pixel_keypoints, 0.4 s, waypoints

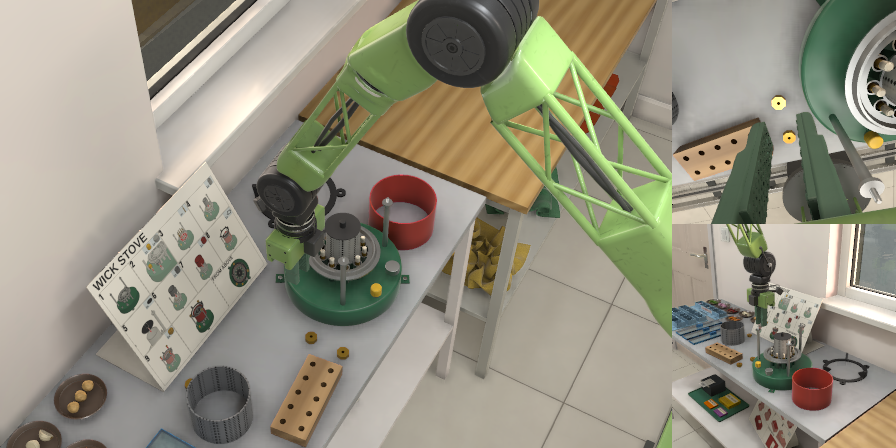R -66 89 1648, 0 65 76, 51 -65 57, 22. Base. Camera 1445, 0 -66 -75

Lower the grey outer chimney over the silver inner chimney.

R407613473406689474420663475 B500500500
